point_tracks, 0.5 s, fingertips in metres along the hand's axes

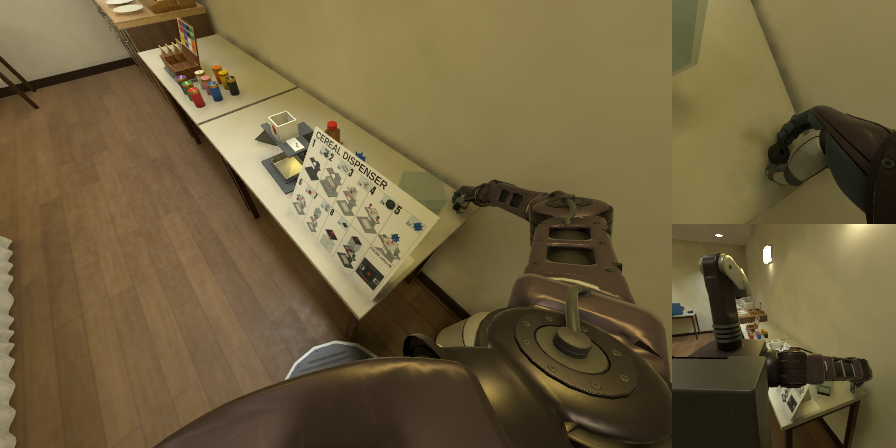R 430 -63 793, 0 56 83, 12 -82 55, 36, tips 13 15 104, 20 63 105, 6 64 105, -8 34 55, -18 33 50. Base. Camera 636, 0 -56 -83
0: (473.8, 181.0, 0.693)
1: (457.9, 211.5, 0.777)
2: (455.1, 199.2, 0.808)
3 thumb: (0.013, 0.015, 0.104)
4 index: (0.020, 0.063, 0.105)
5 middle: (0.006, 0.064, 0.105)
6 ring: (-0.008, 0.034, 0.055)
7 little: (-0.018, 0.033, 0.050)
base: (0.000, 0.000, 0.000)

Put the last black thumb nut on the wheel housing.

0: (474.2, 180.9, 0.693)
1: (457.9, 210.2, 0.780)
2: (455.6, 200.3, 0.805)
3 thumb: (0.013, 0.019, 0.104)
4 index: (0.020, 0.056, 0.105)
5 middle: (0.006, 0.057, 0.105)
6 ring: (-0.008, 0.035, 0.055)
